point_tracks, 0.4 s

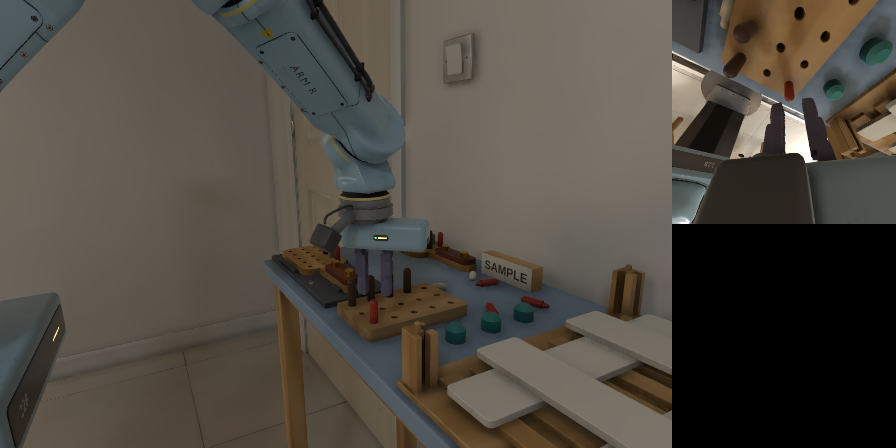R 42 79 559, 5 97 23, 94 4 -35, 19. Base. Camera 278, -4 -97 -23
0: (363.8, 192.4, 0.532)
1: (352.6, 281.8, 0.566)
2: (381.3, 284.3, 0.552)
base: (0.000, 0.000, 0.000)

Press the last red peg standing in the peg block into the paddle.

0: (364.6, 204.7, 0.536)
1: (352.7, 292.7, 0.570)
2: (381.2, 295.7, 0.556)
